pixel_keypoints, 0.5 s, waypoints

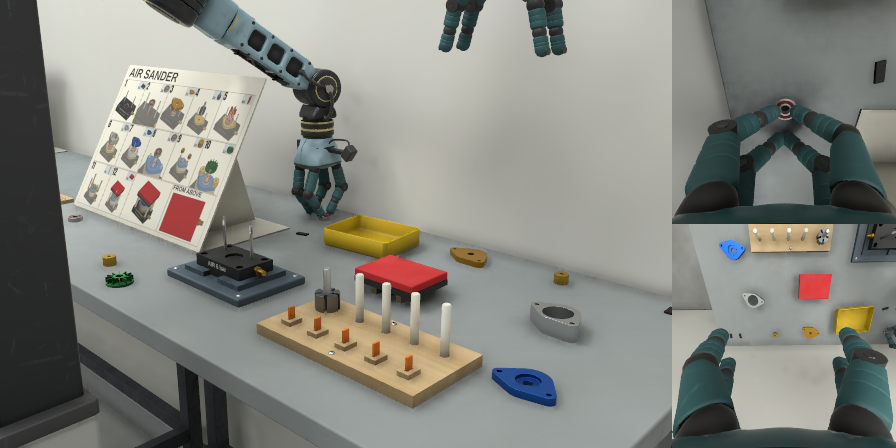R 196 -217 852, 0 96 29, -71 -20 68, 112, tips 19 -66 131, 19 66 131, -19 66 131, -19 -66 131. L -32 -31 1327, 1 96 29, -71 21 -67, 9, tips 19 14 129, 19 -11 129, -19 -5 132, -19 6 132. Base. Camera 1258, -1 -96 -29

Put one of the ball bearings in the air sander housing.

R669104501 L482363494478460496486457492t500491497i500515493m500523487r500477487 B500500500
